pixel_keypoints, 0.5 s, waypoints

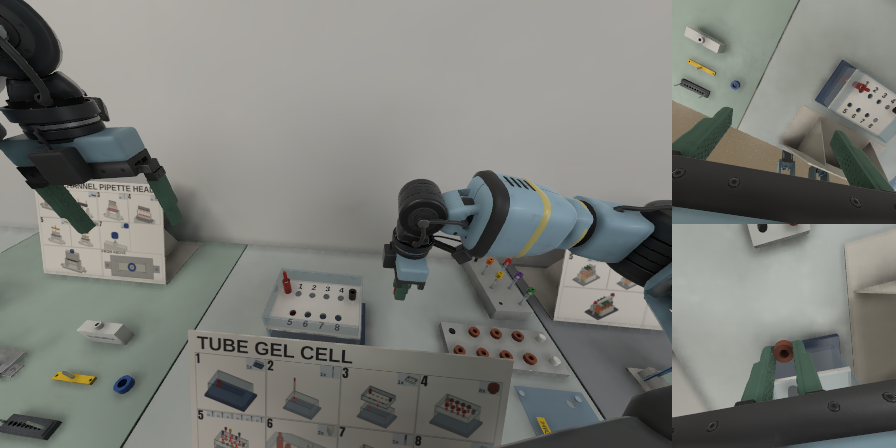R 136 139 480, 1 80 60, -11 60 -79, 21. L -302 -7 328, 0 80 60, 99 -10 13, 110. Base. Camera 1404, 0 -80 -60

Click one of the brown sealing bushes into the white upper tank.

R510520516509577496508588530 L237363501342484501244497500 B500500500
